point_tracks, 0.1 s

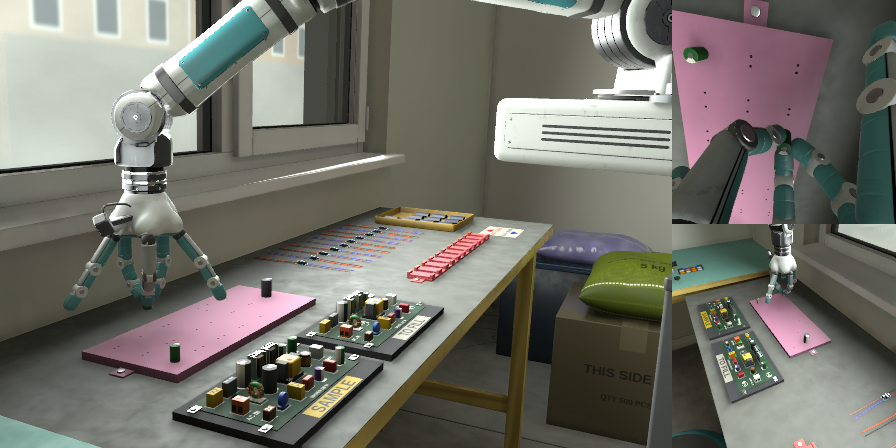R -270 100 974, -3 98 19, -34 -18 92, 8, tips 0 -11 146, 101 -33 140, 8 10 146, -8 10 146, -98 -32 141. Camera 348, 3 -98 -18
0: (144.3, 210.3, 0.952)
1: (147.0, 295.8, 0.961)
2: (145.4, 290.3, 0.987)
3: (0.000, -0.011, 0.146)
4: (0.101, -0.033, 0.140)
5: (0.008, 0.010, 0.146)
6: (-0.008, 0.010, 0.146)
7: (-0.098, -0.032, 0.141)

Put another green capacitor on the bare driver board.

0: (170.7, 205.3, 0.971)
1: (173.0, 288.4, 0.984)
2: (171.4, 284.7, 1.002)
3: (0.000, 0.001, 0.139)
4: (0.100, -0.033, 0.140)
5: (0.001, 0.002, 0.140)
6: (-0.001, 0.001, 0.140)
7: (-0.093, -0.030, 0.143)
